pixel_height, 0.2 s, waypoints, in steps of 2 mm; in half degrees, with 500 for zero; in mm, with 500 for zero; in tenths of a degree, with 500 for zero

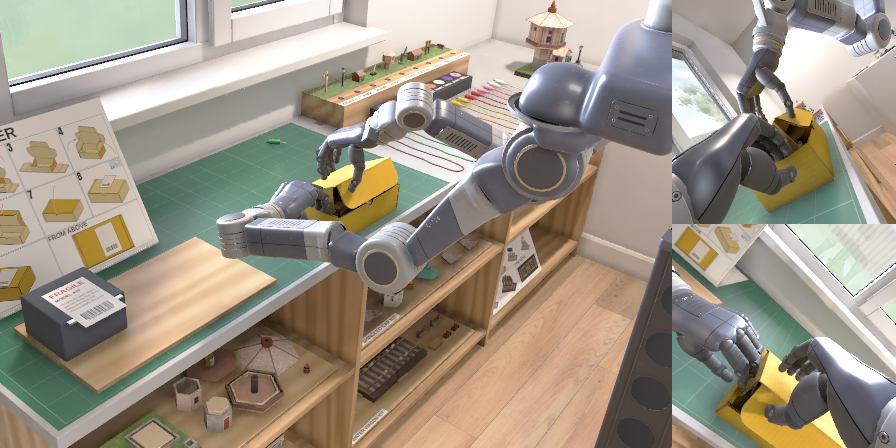R 46 687 1364, -12 99 9, -85 -15 51, 50, tips 16 11 125, 21 74 125, 4 78 125, -13 76 122, -27 78 109. L 12 747 1318, 41 66 62, -39 75 -54, 15, tips 15 -32 124, 21 -62 125, 3 -62 125, -12 -63 121, -28 -65 109. Base. Camera 1572, 3 50 86, 100 -6 0

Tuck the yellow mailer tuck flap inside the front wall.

R334177442502500503482t499516499i500497499m500501499r500497500l500496500 L319219406496500499485t500500500i500501501m501518492r500500500l500500500 B500500500
